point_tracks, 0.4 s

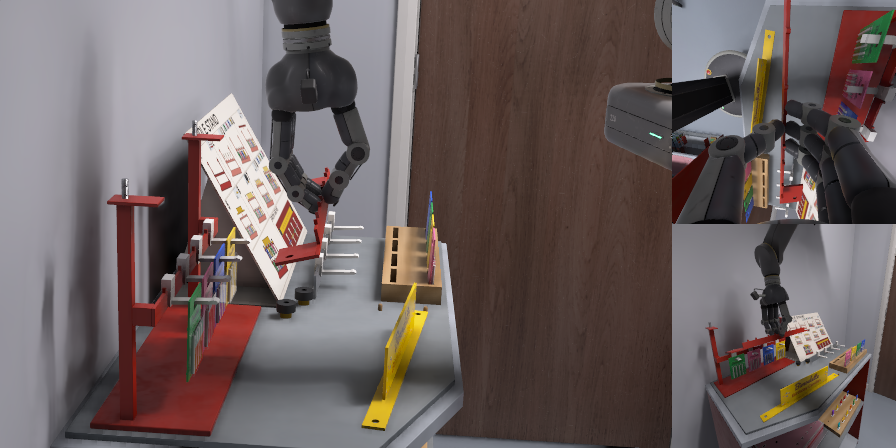R -18 -44 1318, 10 96 26, -99 8 8, 0, tips 0 -11 175, 30 10 178, 0 10 178, -30 11 178. Base. Camera 564, 4 -96 -27
0: (311.3, 93.7, 1.287)
1: (328.8, 187.3, 1.317)
2: (313.1, 188.5, 1.319)
3: (0.000, -0.011, 0.175)
4: (0.030, 0.010, 0.178)
5: (0.000, 0.010, 0.178)
6: (-0.030, 0.011, 0.178)
base: (0.000, 0.000, 0.000)

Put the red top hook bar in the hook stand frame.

0: (266.0, 29.6, 1.269)
1: (274.6, 127.1, 1.300)
2: (258.7, 126.7, 1.302)
3: (0.000, 0.004, 0.168)
4: (0.030, -0.003, 0.172)
5: (0.000, -0.001, 0.173)
6: (-0.030, 0.001, 0.174)
